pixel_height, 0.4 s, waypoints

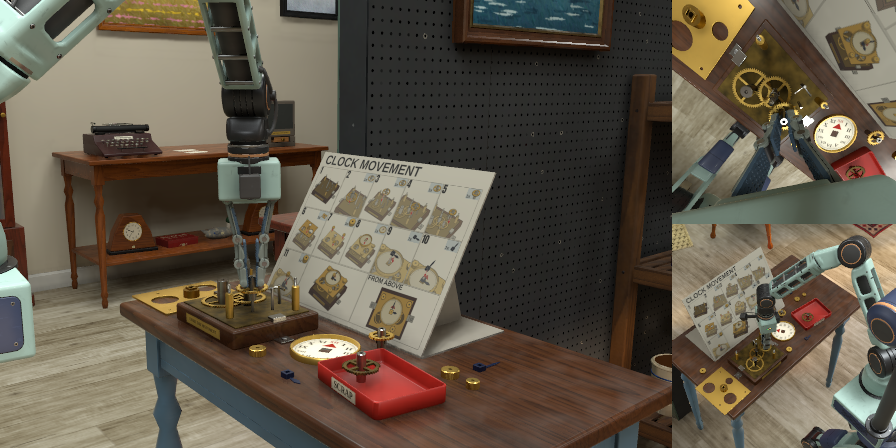R -133 297 1108, 1 100 1, 99 -1 14, 12. Base. Camera 395, 0 19 98, 100 -1 0

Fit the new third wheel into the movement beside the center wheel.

R251278089500500500497 B500500500
